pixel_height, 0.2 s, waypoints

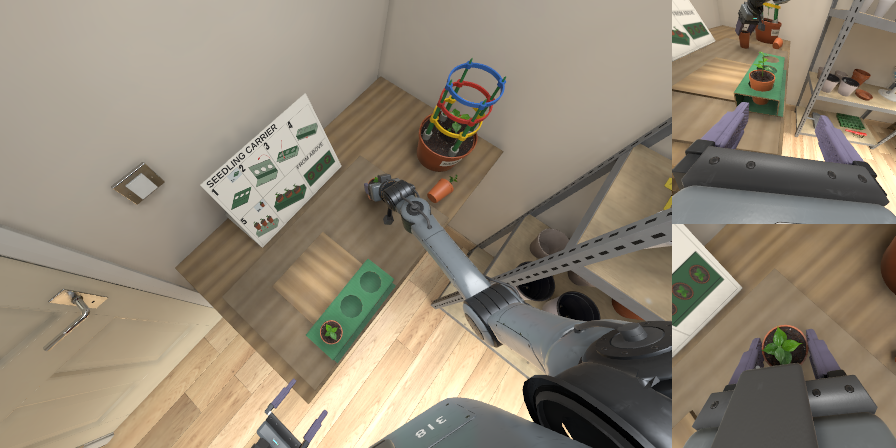R 138 871 480, -15 79 59, 97 0 24, 61. L -72 836 -142, 62 28 73, 76 -1 -64, 94. Base. Head -28 69. Camera 958, 0 93 36, 100 0 0

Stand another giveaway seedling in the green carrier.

R377182101500500500496 L306399122 B500500500
